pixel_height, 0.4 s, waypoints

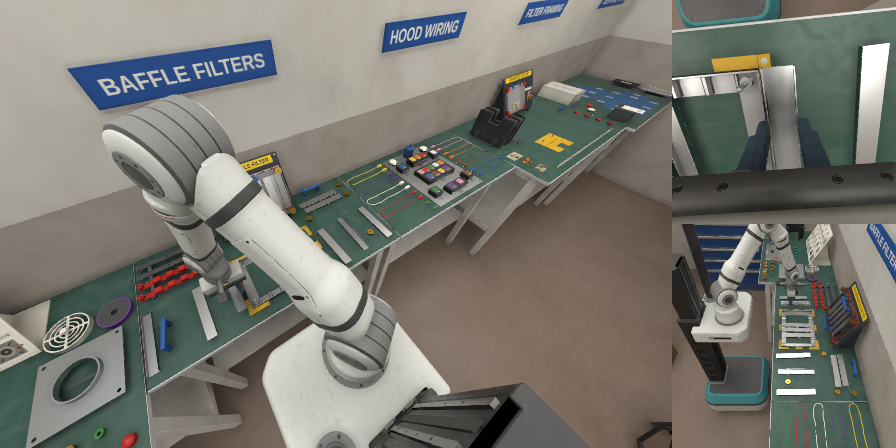R -329 702 295, 0 100 -1, -83 0 -55, 29. Base. Camera 769, 0 77 64, 100 0 0

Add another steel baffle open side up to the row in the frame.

R266272069501500500495
